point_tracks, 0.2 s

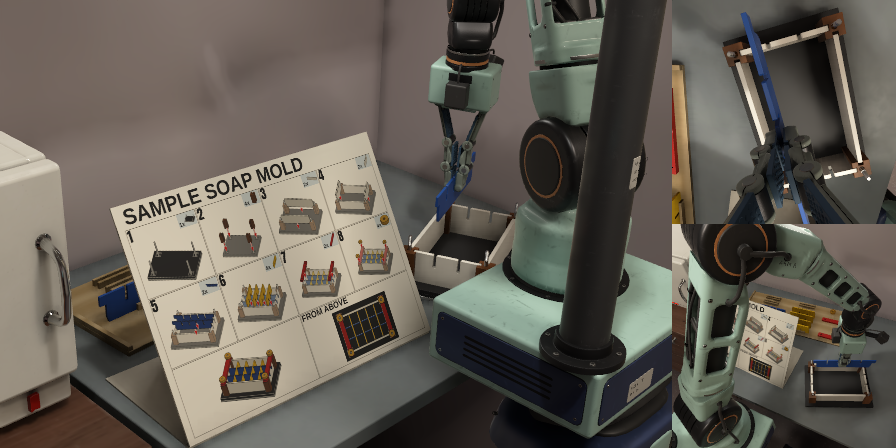R 186 -73 1640, -4 90 44, 92 20 -33, 3. Base. Camera 796, 3 -90 -43
0: (461.9, 102.9, 1.588)
1: (447.6, 174.6, 1.644)
2: (461.6, 177.4, 1.636)
base: (0.000, 0.000, 0.000)

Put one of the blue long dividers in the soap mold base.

0: (462.3, 117.0, 1.595)
1: (449.7, 188.3, 1.650)
2: (462.1, 190.6, 1.643)
